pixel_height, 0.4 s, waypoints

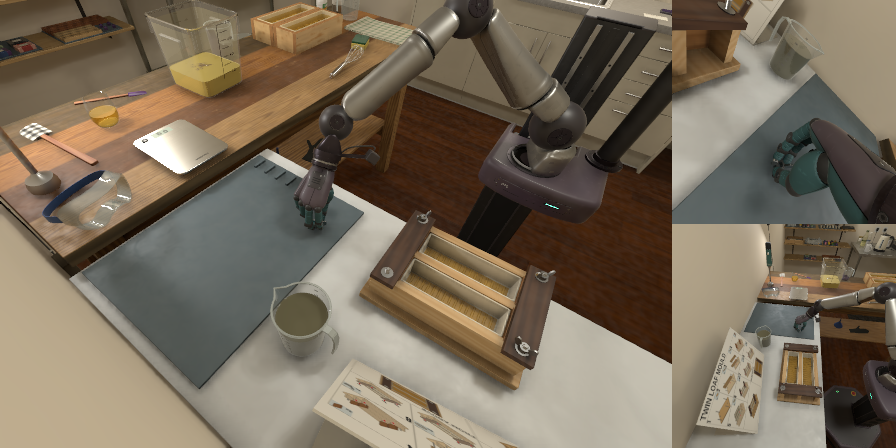R -9 601 524, 1 100 0, -41 0 -91, 7, tips 15 35 124, 24 56 126, 6 58 125, -10 40 61, -21 39 55. Base. Camera 625, 4 76 65, 100 -5 0

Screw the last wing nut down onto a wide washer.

R318215045500500500493t501513496i498493497m499493497r500501496l500501497 B500500500
